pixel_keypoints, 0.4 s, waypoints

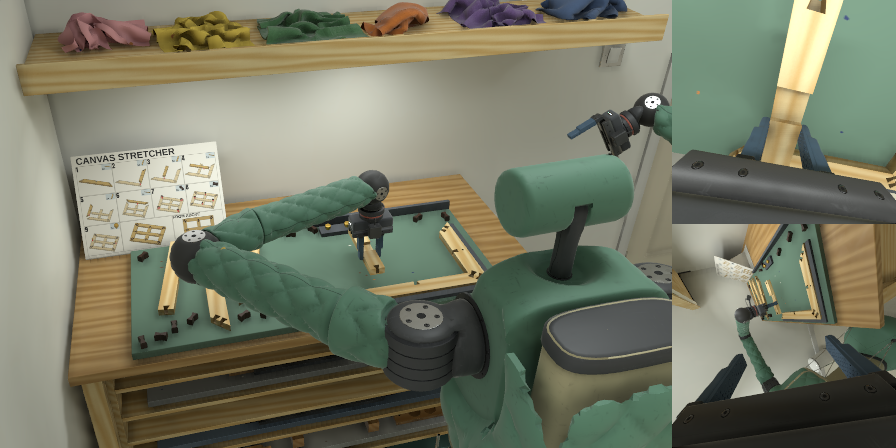R 648 -190 1776, -85 52 12, 50 71 49, 110. L 92 80 1834, -1 84 54, 97 -14 22, 39. Base. Camera 1168, 0 -84 -55

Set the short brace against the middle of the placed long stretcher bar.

R782356500734364500749419500 L568487513573539513557543513 B500500500
